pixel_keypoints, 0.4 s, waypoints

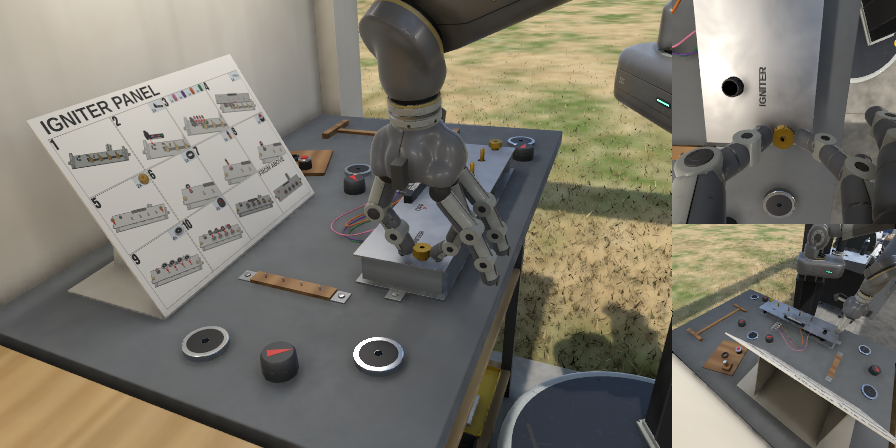R 113 26 708, 14 82 56, 88 15 -44, 21, tips 0 -24 175, 30 95 176, 0 20 177, -30 95 176. Base. Camera 428, -8 -89 -46

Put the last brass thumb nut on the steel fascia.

R586402509568532482602523518t500496500i500504498m500503500r500505498 B500500500
